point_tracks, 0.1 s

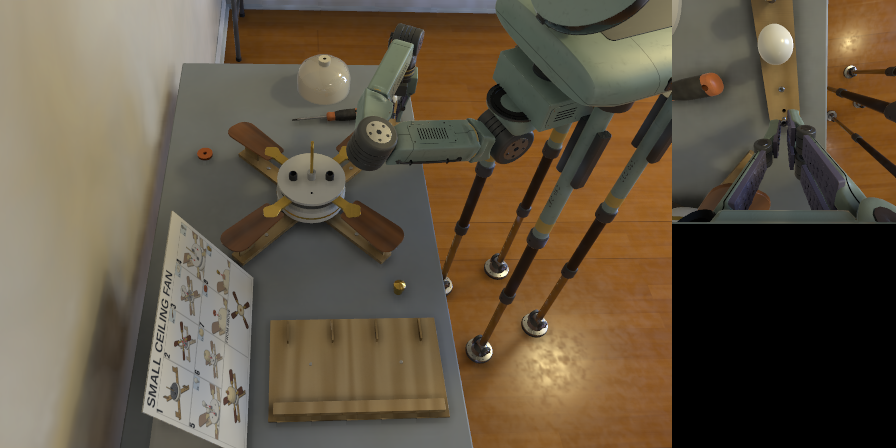R 168 -317 1747, -5 61 79, 100 8 0, 8. Base. Camera 2042, 5 -61 -79
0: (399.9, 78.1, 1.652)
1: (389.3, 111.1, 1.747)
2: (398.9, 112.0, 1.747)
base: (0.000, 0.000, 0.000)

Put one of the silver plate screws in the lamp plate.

0: (400.1, 77.8, 1.648)
1: (390.5, 111.0, 1.744)
2: (397.6, 111.6, 1.744)
